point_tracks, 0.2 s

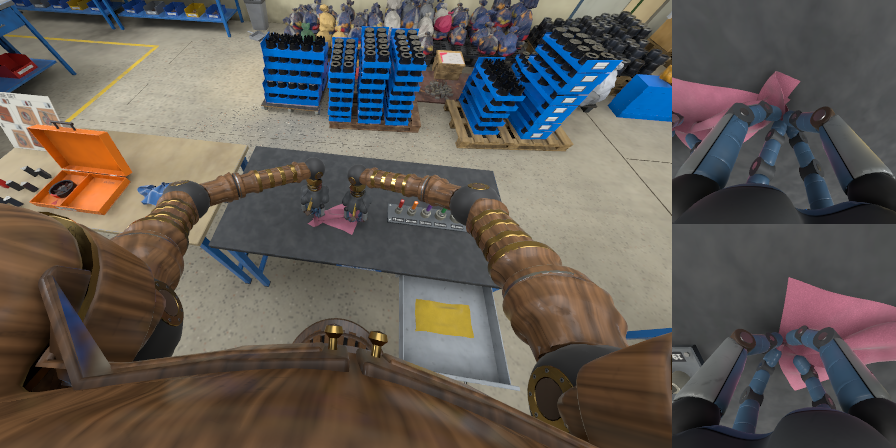R 101 -35 1092, 6 54 84, -55 -69 48, 32, tips 0 -16 179, 19 -2 179, -1 35 177, -18 -1 180. L -98 -66 1070, -6 49 87, -83 45 -31, 0, tips 0 12 177, 20 2 179, 2 -3 181, -10 2 181. Base. Camera 1744, 0 -50 -86
0: (356.2, 200.4, 0.991)
1: (358.8, 219.3, 1.079)
2: (352.5, 212.2, 1.104)
3: (0.000, -0.016, 0.179)
4: (0.019, -0.002, 0.179)
5: (-0.001, 0.035, 0.177)
6: (-0.018, -0.001, 0.180)
10: (314.0, 194.1, 0.966)
11: (312.7, 210.1, 1.067)
12: (316.3, 208.3, 1.073)
13: (0.000, 0.012, 0.177)
14: (0.020, 0.002, 0.179)
15: (0.002, -0.003, 0.181)
16: (-0.010, 0.002, 0.181)
base: (0.000, 0.000, 0.000)

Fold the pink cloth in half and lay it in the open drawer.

0: (355.5, 201.0, 0.994)
1: (358.2, 219.8, 1.083)
2: (352.0, 212.8, 1.107)
3: (0.000, -0.011, 0.179)
4: (0.014, 0.000, 0.179)
5: (0.000, 0.039, 0.179)
6: (-0.017, 0.000, 0.179)
10: (313.9, 194.1, 0.966)
11: (312.7, 210.1, 1.068)
12: (316.3, 208.3, 1.074)
13: (0.000, 0.000, 0.170)
14: (-0.001, 0.000, 0.166)
15: (0.000, 0.020, 0.166)
16: (0.016, 0.000, 0.164)
